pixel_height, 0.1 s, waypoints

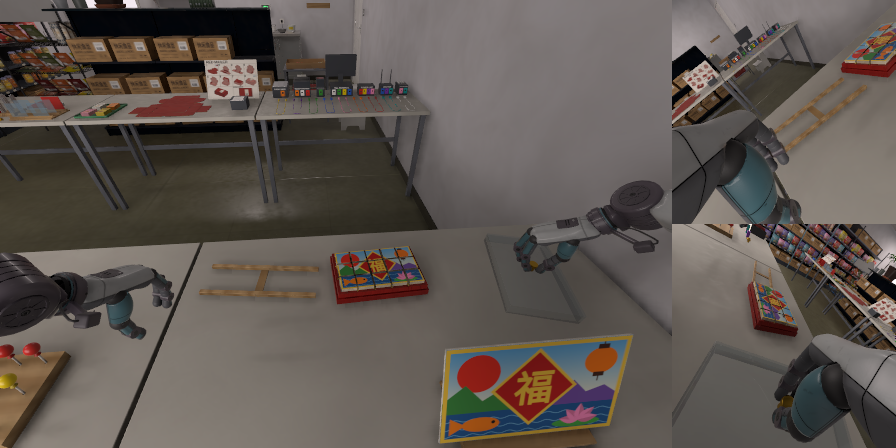R 535 566 515, 0 100 -1, -89 0 45, 9, tips 22 42 153, 30 71 154, 6 73 154. L -390 523 336, 0 100 0, -17 0 -99, 52, tips 21 -22 153, 30 -94 155, 6 -95 155. Base. Camera 679, 0 63 77, 100 0 0

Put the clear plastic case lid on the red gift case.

R500258125501531500491t504532487i499480491m501488495 L150314155500501500501t500500500i500500500m500500500 B500500500
